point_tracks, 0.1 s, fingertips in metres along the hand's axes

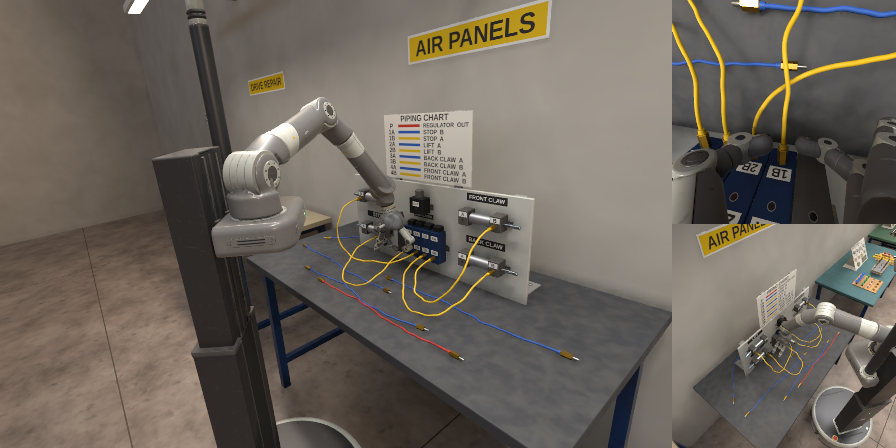R 269 111 1505, 31 92 25, -57 -3 82, 26, tips 0 -26 158, 30 120 161, 0 24 160, -30 123 158. Base. Camera 701, -10 -95 -31
0: (392.0, 223.1, 1.475)
1: (403.8, 250.1, 1.486)
2: (395.8, 249.1, 1.523)
3 thumb: (0.000, -0.026, 0.158)
4 index: (0.030, 0.120, 0.161)
5 middle: (0.000, 0.024, 0.160)
6 ring: (-0.030, 0.123, 0.158)
base: (0.000, 0.000, 0.000)

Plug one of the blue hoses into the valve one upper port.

0: (390.0, 219.4, 1.454)
1: (401.5, 247.0, 1.465)
2: (393.8, 245.9, 1.503)
3 thumb: (0.000, -0.025, 0.158)
4 index: (0.030, 0.124, 0.157)
5 middle: (0.000, 0.023, 0.160)
6 ring: (-0.030, 0.125, 0.157)
